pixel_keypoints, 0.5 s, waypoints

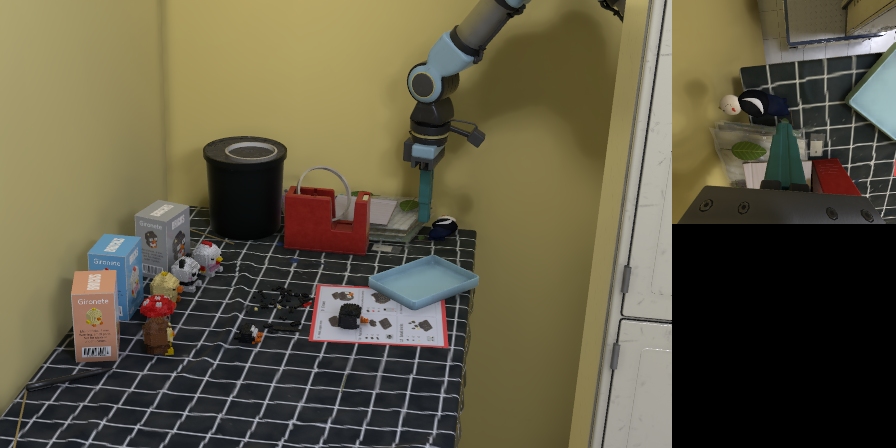R 155 -17 1970, -3 92 39, -34 36 -87, 0. Camera 801, 3 -92 -39

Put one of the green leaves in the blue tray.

R590416508587507507584513508
